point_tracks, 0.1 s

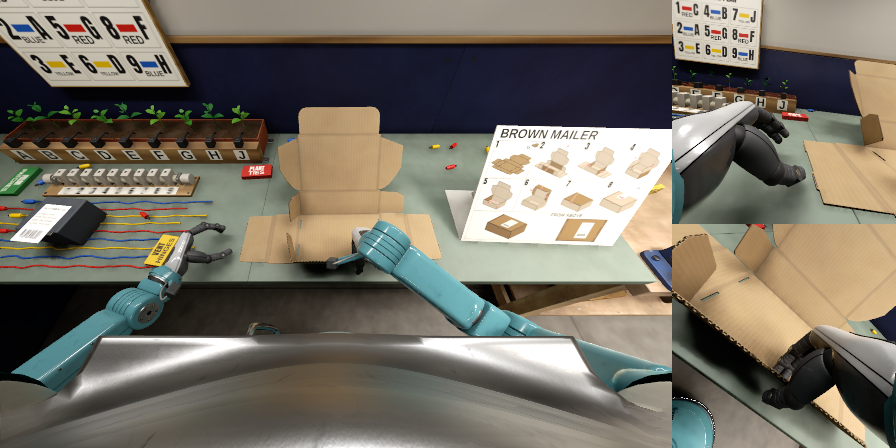R 56 93 587, -3 68 74, -1 -74 68, 24, tips 16 14 125, 21 54 126, 4 54 126. L -305 44 606, 67 -13 73, 39 90 -20, 52, tips 15 -14 125, 21 -80 126, 4 -80 125. Base. Head 0 57. Camera 566, 0 -54 -84
0: (362.2, 228.2, 0.499)
1: (357.1, 265.7, 0.572)
2: (355.9, 251.4, 0.602)
3: (0.016, 0.014, 0.125)
4: (0.021, 0.054, 0.126)
5: (0.004, 0.054, 0.126)
10: (168.3, 248.9, 0.518)
11: (226.1, 251.7, 0.599)
12: (218.4, 227.5, 0.613)
13: (0.015, -0.014, 0.125)
14: (0.021, -0.080, 0.126)
15: (0.004, -0.080, 0.125)
base: (0.000, 0.000, 0.000)
head: (0.001, 0.999)

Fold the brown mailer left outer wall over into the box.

0: (362.2, 228.4, 0.499)
1: (356.8, 261.8, 0.580)
2: (356.2, 255.4, 0.594)
3: (0.018, 0.054, 0.113)
4: (0.019, 0.027, 0.113)
5: (0.005, 0.043, 0.119)
10: (168.3, 248.9, 0.518)
11: (226.0, 251.7, 0.599)
12: (218.3, 227.5, 0.613)
